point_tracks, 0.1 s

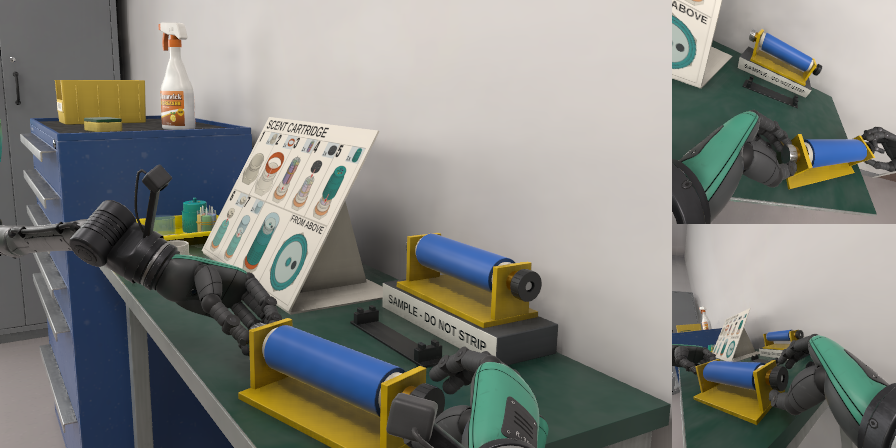R 84 160 618, -42 25 87, 58 -67 47, 43, tips 15 18 124, 23 76 126, 6 76 125, -10 40 66, -21 39 60. L -89 123 796, 56 62 -54, -69 -2 -73, 24, tips 14 -25 124, 21 -64 126, 4 -64 125, -12 -58 122, -27 -60 109. Base. Camera 342, 0 -98 -20
0: (517.9, 400.3, 0.513)
1: (411.4, 433.0, 0.603)
2: (447.9, 376.5, 0.633)
3: (0.015, 0.018, 0.124)
4: (0.023, 0.076, 0.126)
5: (0.006, 0.076, 0.125)
6: (-0.010, 0.040, 0.066)
7: (-0.021, 0.039, 0.060)
10: (208.3, 261.9, 0.862)
11: (241.9, 332.6, 0.780)
12: (271.4, 329.0, 0.812)
13: (0.014, -0.025, 0.124)
14: (0.021, -0.064, 0.126)
15: (0.004, -0.064, 0.125)
16: (-0.012, -0.058, 0.122)
17: (-0.027, -0.060, 0.109)
base: (0.000, 0.000, 0.000)

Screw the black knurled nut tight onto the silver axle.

0: (502.4, 433.0, 0.507)
1: (416.4, 439.9, 0.614)
2: (440.1, 371.0, 0.626)
10: (208.5, 262.2, 0.862)
11: (247.1, 332.3, 0.786)
12: (266.5, 329.9, 0.806)
13: (0.017, -0.054, 0.114)
14: (0.020, -0.043, 0.118)
15: (0.004, -0.057, 0.122)
base: (0.000, 0.000, 0.001)
